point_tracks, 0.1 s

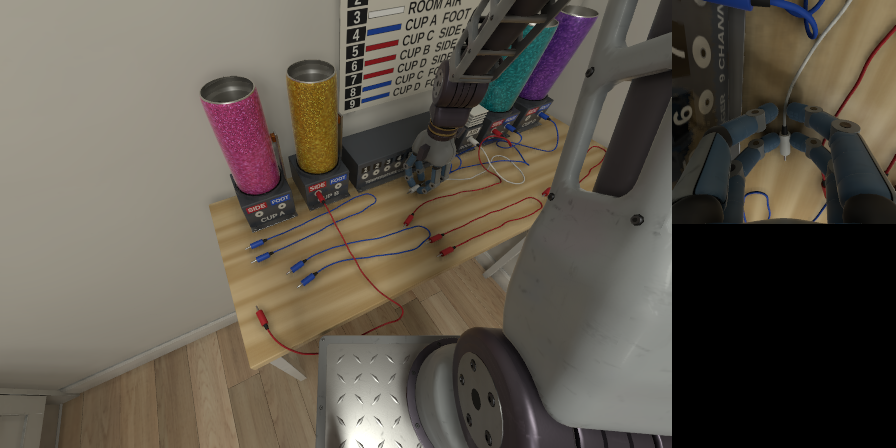R 224 -109 663, 0 57 82, 61 65 -45, 8, tips 19 -13 146, 18 11 146, -18 13 146, -18 -12 146. Base. Head 0 55. Camera 493, 0 -58 -82
0: (435.0, 143.5, 0.565)
1: (416.2, 178.5, 0.670)
2: (424.4, 184.6, 0.657)
3: (0.019, -0.013, 0.146)
4: (0.018, 0.011, 0.146)
5: (-0.018, 0.013, 0.146)
6: (-0.018, -0.012, 0.146)
base: (0.000, 0.000, 0.000)
head: (0.000, 0.957)

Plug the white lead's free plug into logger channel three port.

0: (434.8, 144.7, 0.567)
1: (417.3, 180.3, 0.670)
2: (423.1, 184.6, 0.661)
3: (0.019, -0.008, 0.143)
4: (0.018, 0.000, 0.142)
5: (-0.018, 0.003, 0.142)
6: (-0.018, -0.003, 0.142)
